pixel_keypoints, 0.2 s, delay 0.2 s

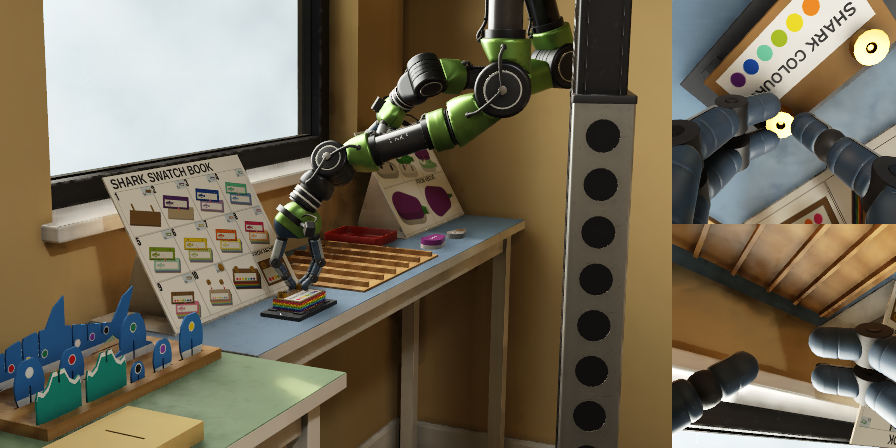R 62 -147 2341, -53 84 10, 21 24 -95, 27, tips 0 -22 129, 12 21 130, -12 22 130. L -72 110 2009, 0 99 17, -97 4 -24, 6, tips 0 13 145, 12 -11 146, -12 -9 146. Base. Camera 1270, 0 -98 -18

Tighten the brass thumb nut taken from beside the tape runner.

R555332500524398501529403498t500499500i500500500m500500500 L461491499454583499470582500t500502500i500497500m500497500 B500500500
